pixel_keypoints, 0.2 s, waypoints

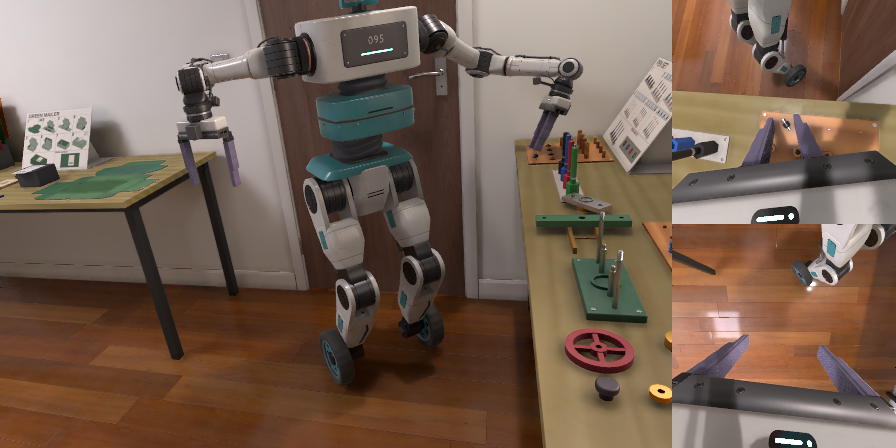R -324 -116 1304, 13 91 39, 90 6 -44, 128. L 669 -260 1631, -31 90 30, 7 -29 95, 36. Base. Camera 1264, -13 -91 -39

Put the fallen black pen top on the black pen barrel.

R369368500358433499401434500 L714332507693381500702385501 B500500500
